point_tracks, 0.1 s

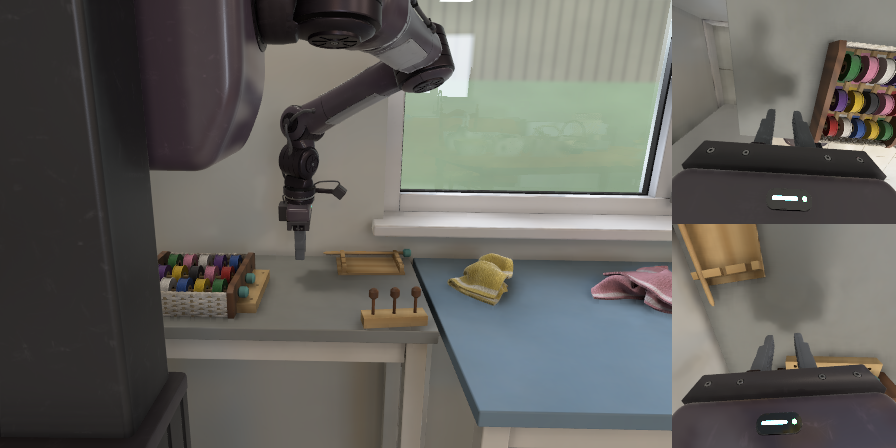R -80 60 1049, -1 92 40, 0 40 -92, 28. L -484 3 958, -1 96 27, 100 1 -1, 24. Camera 411, 1 -96 -27
0: (298.7, 199.5, 1.002)
1: (300.3, 244.8, 1.072)
2: (298.8, 254.5, 1.027)
10: (91.7, 166.1, 0.926)
11: (109.9, 224.5, 0.958)
12: (88.4, 224.1, 0.958)

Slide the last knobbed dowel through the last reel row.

0: (317.7, 197.2, 1.028)
1: (318.1, 239.6, 1.103)
2: (317.5, 249.9, 1.060)
10: (91.6, 166.1, 0.926)
11: (109.8, 224.4, 0.958)
12: (88.3, 224.1, 0.958)
